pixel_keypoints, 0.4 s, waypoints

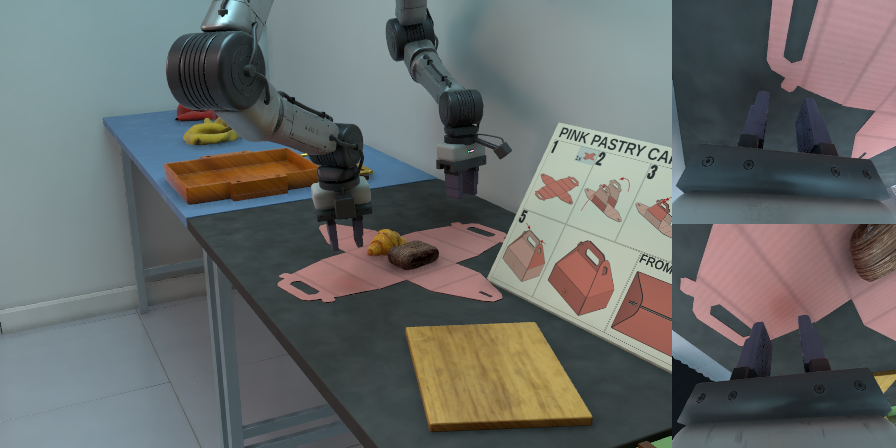R 18 26 1367, 11 92 39, 98 -15 9, 32. L 265 -71 1642, 6 96 28, -80 21 -56, 32. Base. Camera 556, -3 -94 -33

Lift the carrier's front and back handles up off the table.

R458470485449574471473563489 L648392486636480488656471491 B500500500
